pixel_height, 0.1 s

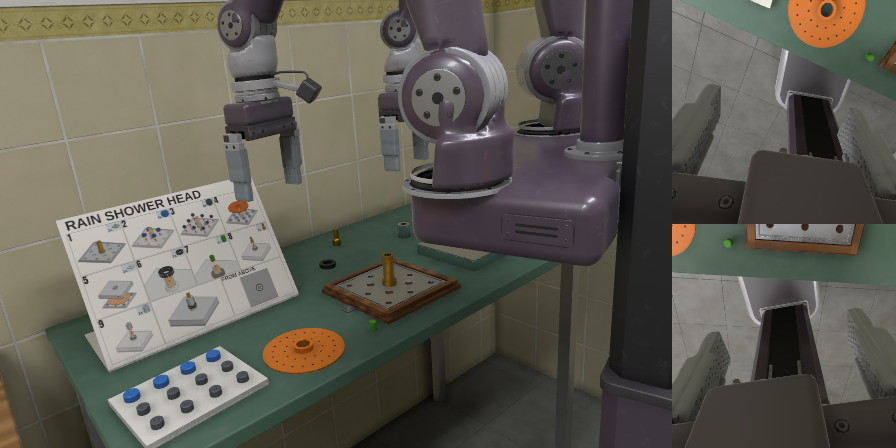R 113 193 954, 0 100 -1, 61 1 79, 94. L -117 172 760, 0 100 -1, 61 1 79, 94. Base. Camera 510, -3 31 95, 100 10 0

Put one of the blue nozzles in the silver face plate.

R406158318500500500500 L267184338500500500500 B503495500
